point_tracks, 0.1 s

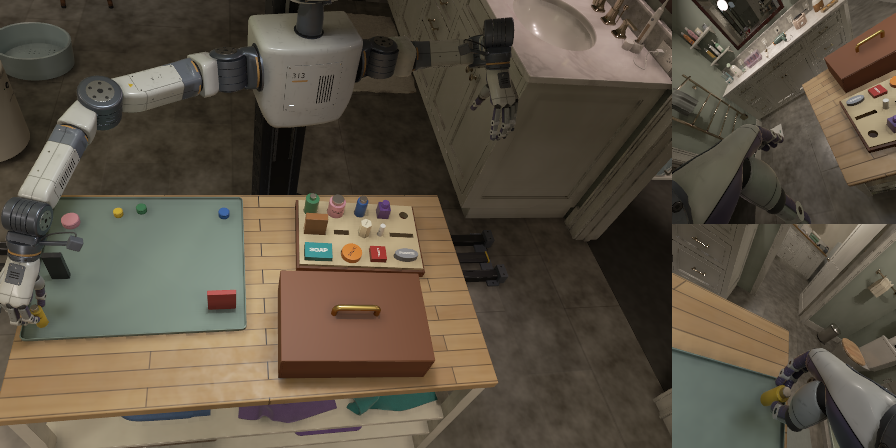R -649 186 1134, -15 61 78, -18 76 -63, 21, tips 15 29 124, 24 64 126, 7 65 125, -10 40 66, -22 39 60. L 397 -275 1399, -15 61 77, -33 -77 54, 96, tips 15 12 123, 21 -106 124, 4 -106 125, -13 -107 122, -28 -104 102. Base. Camera 1153, 15 -61 -77
0: (16.9, 280.2, 1.041)
1: (40.0, 301.1, 1.147)
2: (29.7, 317.4, 1.121)
3: (0.015, 0.029, 0.124)
4: (0.024, 0.064, 0.126)
5: (0.007, 0.065, 0.125)
6: (-0.010, 0.040, 0.066)
7: (-0.022, 0.039, 0.060)
10: (501.5, 83.1, 1.306)
11: (473.2, 105.9, 1.431)
12: (494.4, 134.8, 1.367)
13: (0.015, 0.012, 0.123)
14: (0.021, -0.106, 0.124)
15: (0.004, -0.106, 0.125)
16: (-0.013, -0.107, 0.122)
17: (-0.028, -0.104, 0.102)
base: (0.000, 0.000, 0.000)

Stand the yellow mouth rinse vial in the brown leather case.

0: (17.5, 281.2, 1.044)
1: (38.3, 305.5, 1.144)
2: (32.6, 314.6, 1.130)
3: (0.015, 0.033, 0.124)
4: (0.023, 0.062, 0.126)
5: (0.006, 0.061, 0.125)
7: (-0.021, 0.039, 0.060)
10: (501.5, 83.2, 1.306)
11: (473.3, 106.0, 1.431)
12: (494.4, 134.8, 1.368)
